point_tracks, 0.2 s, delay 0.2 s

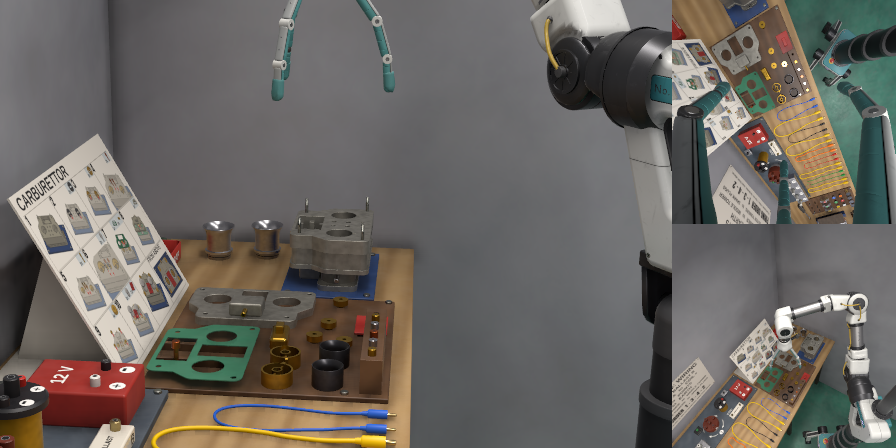R -25 -187 1480, -2 96 28, 50 25 -83, 175, tips 0 -95 200, 82 47 200, -82 47 200. Base. Camera 644, 2 -96 -28
0: (317.7, -11.0, 1.447)
1: (282.2, 71.1, 1.561)
2: (353.8, 93.1, 1.400)
3: (0.000, -0.095, 0.200)
4: (0.082, 0.047, 0.200)
5: (-0.082, 0.047, 0.200)
base: (0.000, 0.000, 0.000)

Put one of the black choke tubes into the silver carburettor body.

0: (322.4, 52.7, 1.473)
1: (282.0, 132.5, 1.562)
2: (362.6, 152.5, 1.451)
3: (0.000, -0.074, 0.200)
4: (0.064, 0.038, 0.200)
5: (-0.064, 0.038, 0.200)
